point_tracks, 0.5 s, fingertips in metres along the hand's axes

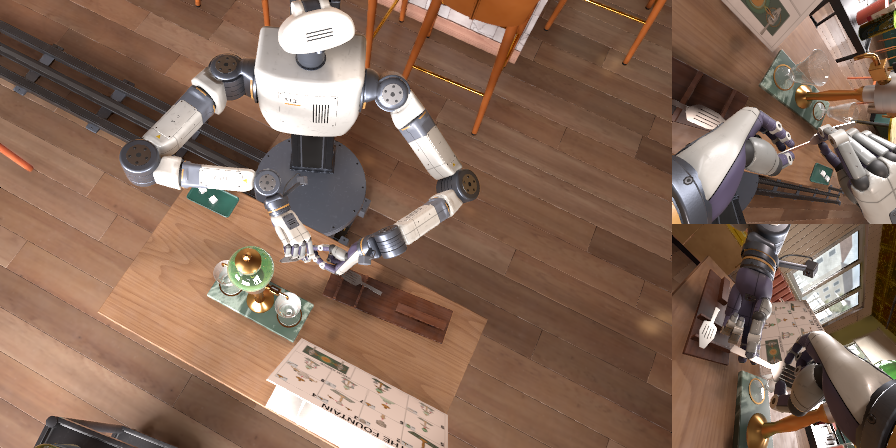R -102 90 1571, -4 80 60, 67 47 -57, 17, tips 17 23 107, 17 68 108, 6 44 64, -10 42 57, -21 41 52. L -55 76 1608, -89 -34 32, 16 -87 -47, 4, tips 15 -36 124, 24 -55 126, 6 -57 125, -10 -40 66, -21 -39 60. Base. Camera 2407, 5 -36 -93
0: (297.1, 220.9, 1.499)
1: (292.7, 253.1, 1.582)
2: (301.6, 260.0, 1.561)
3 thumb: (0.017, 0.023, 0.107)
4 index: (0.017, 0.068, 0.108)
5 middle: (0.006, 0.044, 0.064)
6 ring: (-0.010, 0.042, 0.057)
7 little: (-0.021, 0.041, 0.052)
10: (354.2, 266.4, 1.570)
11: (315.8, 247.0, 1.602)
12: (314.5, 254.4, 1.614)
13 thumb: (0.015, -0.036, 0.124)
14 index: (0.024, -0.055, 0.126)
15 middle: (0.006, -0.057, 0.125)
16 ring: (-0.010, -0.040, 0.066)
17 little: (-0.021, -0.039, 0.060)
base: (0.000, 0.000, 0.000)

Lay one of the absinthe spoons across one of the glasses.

0: (297.0, 220.9, 1.499)
1: (294.4, 254.4, 1.578)
2: (299.8, 258.6, 1.565)
3 thumb: (0.017, 0.026, 0.105)
4 index: (0.018, 0.063, 0.106)
6 ring: (-0.011, 0.042, 0.057)
10: (354.2, 266.4, 1.570)
11: (315.7, 247.7, 1.603)
12: (314.7, 253.8, 1.613)
13 thumb: (0.016, -0.046, 0.122)
14 index: (0.022, -0.046, 0.124)
15 middle: (0.006, -0.051, 0.123)
16 ring: (-0.010, -0.040, 0.064)
17 little: (-0.021, -0.040, 0.058)
